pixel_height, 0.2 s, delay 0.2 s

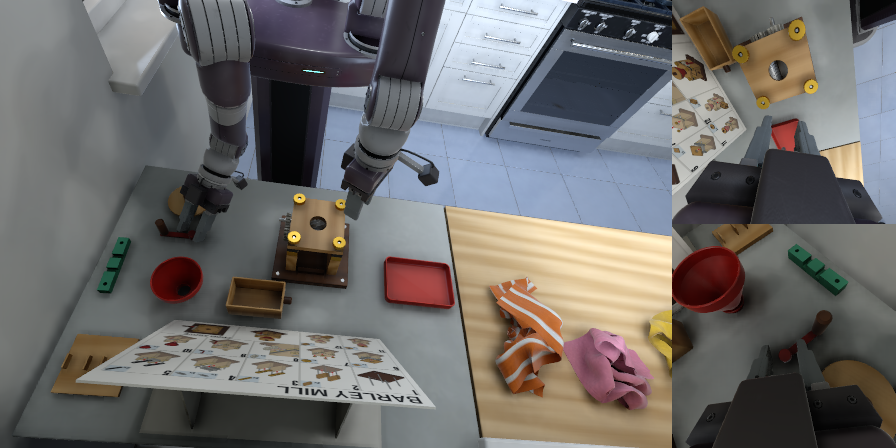R -226 691 410, -35 74 -57, -85 0 52, 36. L 116 491 376, 0 100 0, 55 0 84, 34. Base. Camera 716, 12 83 55, 99 -15 0

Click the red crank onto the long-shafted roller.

R191230026500500500464 L357203225 B500500500
